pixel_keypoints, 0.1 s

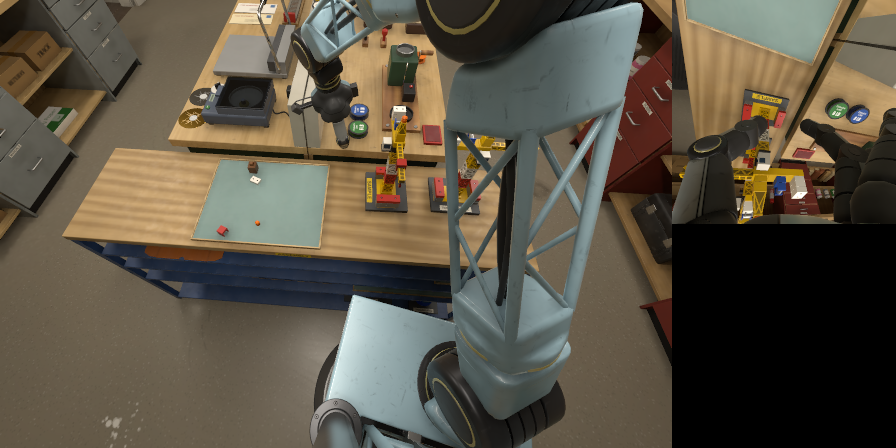R 14 -263 825, 18 34 92, -20 -91 37, 44, tips 0 -35 176, 30 125 157, 0 33 178, -30 123 159. Base. Camera 1697, 0 -49 -87

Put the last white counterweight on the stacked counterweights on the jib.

R481332550490385547485364541t500500500i500500500m500500500r500502498
